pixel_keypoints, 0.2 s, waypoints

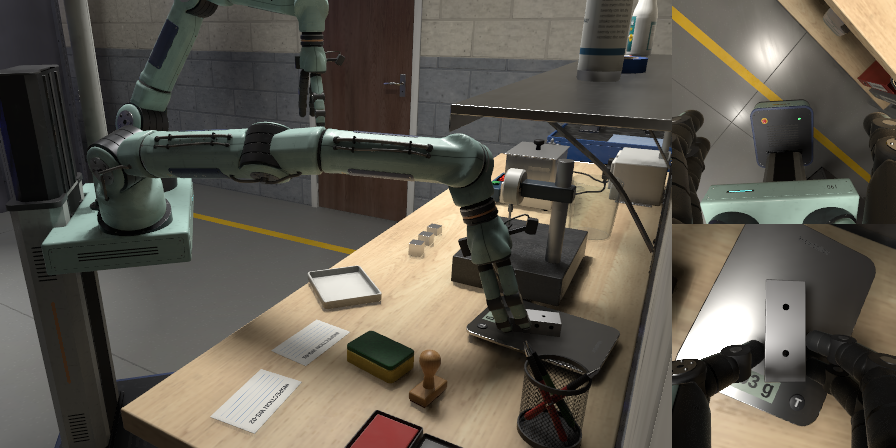R 311 154 964, 36 92 15, -31 27 -91, 38, tips 0 -30 176, 15 30 178, -15 31 177. L -60 -295 1487, 1 94 35, 23 33 -91, 152, tips 0 92 177, 15 -91 178, -15 -91 178. Camera 524, -1 -94 -35

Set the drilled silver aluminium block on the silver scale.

R654538500676620502675642497t500497500i500503500m500504500 L476268500
